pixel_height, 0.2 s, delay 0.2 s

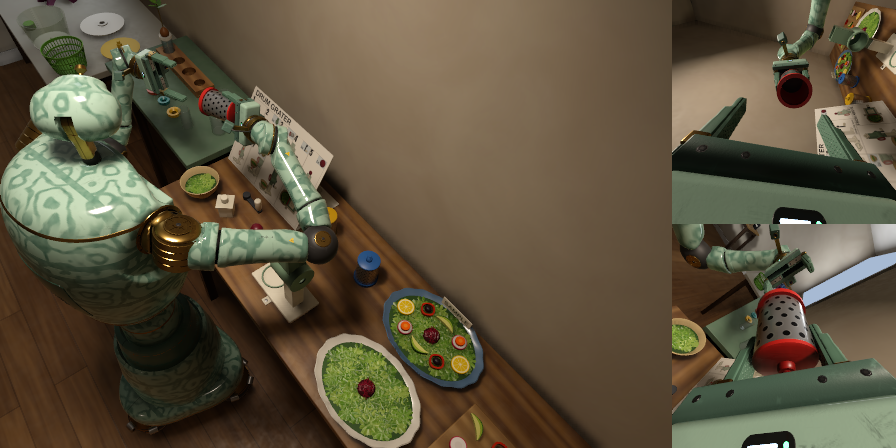R -254 844 1009, -66 16 73, 10 -95 30, 68. L -406 833 1102, 84 -8 -53, 6 100 -5, 100. Base. Camera 1275, 4 80 60, 100 -5 0

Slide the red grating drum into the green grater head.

R214095456500500500487 L175081441500500500500 B500500500
